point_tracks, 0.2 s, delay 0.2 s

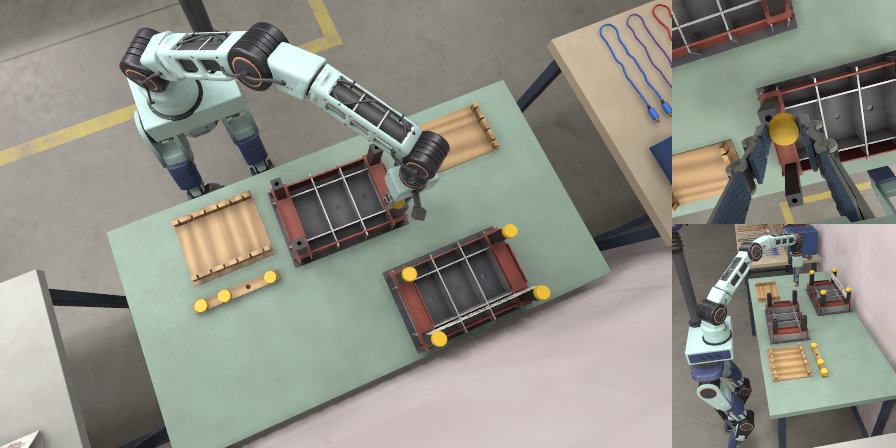R 156 -62 1012, -2 22 97, -93 36 -10, 36. Base. Camera 2031, 2 -22 -98
0: (407.4, 182.6, 0.895)
1: (408.2, 194.0, 1.015)
2: (387.5, 202.0, 1.009)
base: (0.000, 0.000, 0.000)

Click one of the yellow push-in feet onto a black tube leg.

0: (413.8, 183.6, 0.936)
1: (407.9, 196.9, 1.054)
2: (400.8, 199.6, 1.052)
